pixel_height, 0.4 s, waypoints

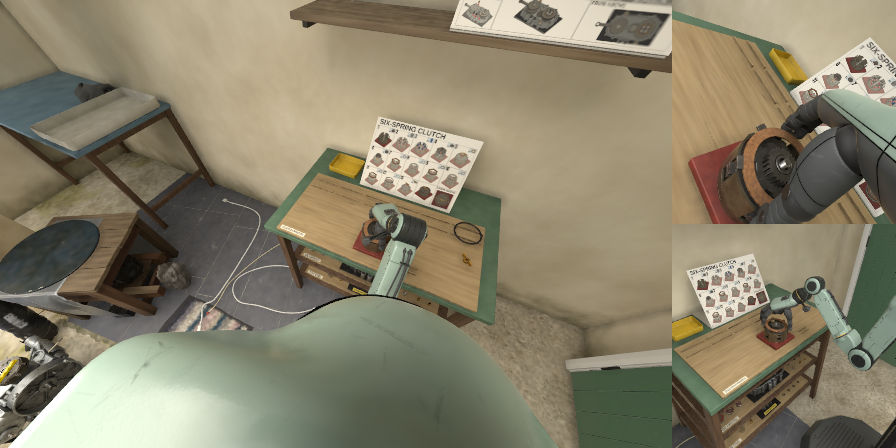R 155 670 458, 4 99 12, -12 -11 99, 113, tips 20 -9 148, 31 120 150, 7 126 150, -13 51 71. Base. Camera 767, 0 81 59, 100 0 0

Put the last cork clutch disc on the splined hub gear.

R377231088496500501485t498506501i499499500m501495501r500500500 B500500500
